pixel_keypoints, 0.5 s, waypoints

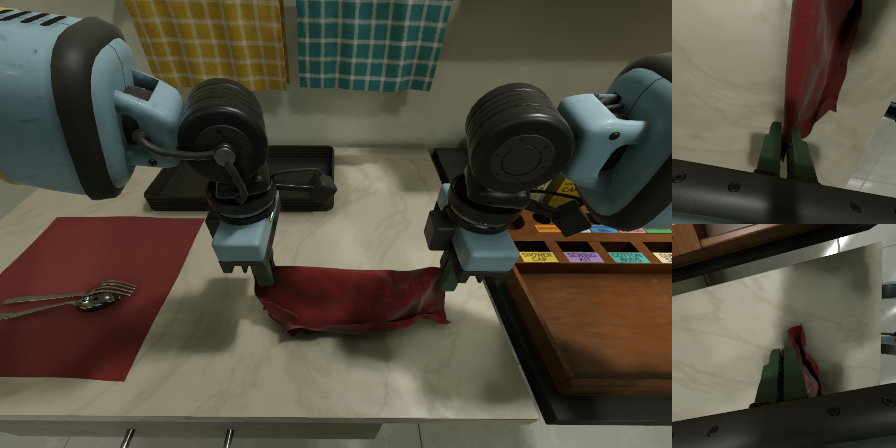R 150 75 390, 1 71 71, -1 71 -71, 3. L -97 67 398, 0 71 70, -1 70 -71, 8. Base. Head 0 45. Camera 1203, 0 -71 -71

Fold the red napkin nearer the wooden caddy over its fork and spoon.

R655423398617533418620551424 L400416387421547414424526410 B500500500
